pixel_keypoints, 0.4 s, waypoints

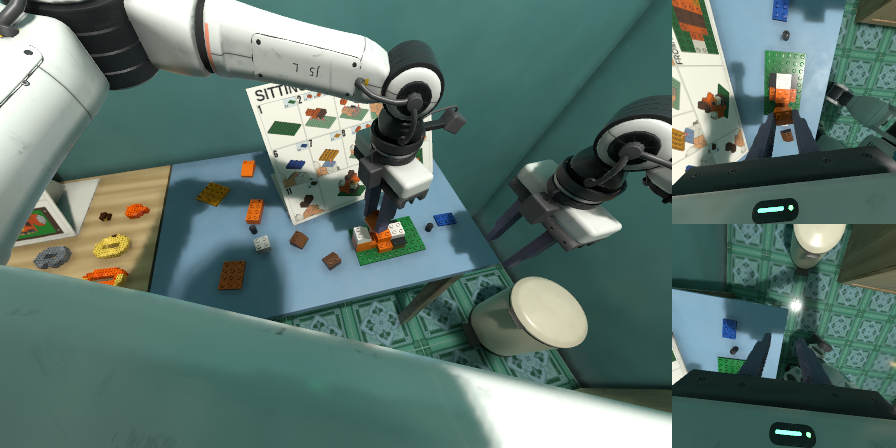R 322 47 475, 0 55 84, 25 81 -53, 47. L 78 -11 481, -1 55 83, 46 74 -49, 30. Head 12 57. Camera 512, 0 -54 -84

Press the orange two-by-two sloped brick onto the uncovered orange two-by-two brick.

R709480500654513500675558500 L560441591550504589546492559
